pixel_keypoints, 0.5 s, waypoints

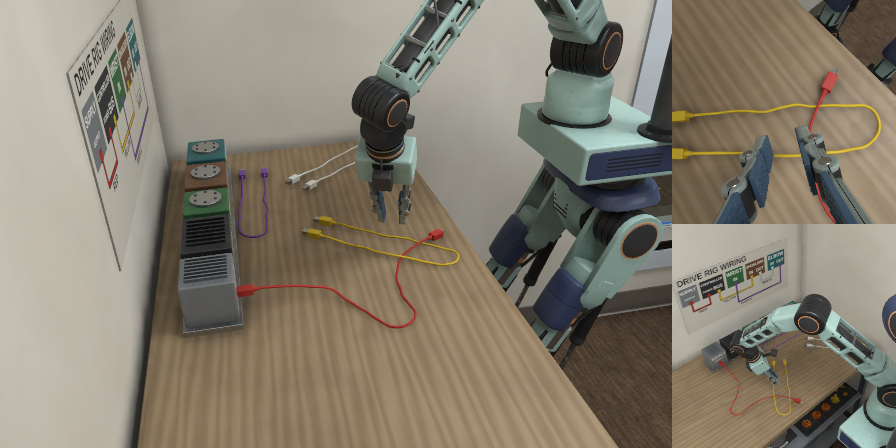R 106 -23 1118, 14 57 81, 97 10 -23, 28. Base. Camera 649, -3 -86 -51

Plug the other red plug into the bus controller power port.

R574404555581462547600474529 B500500500
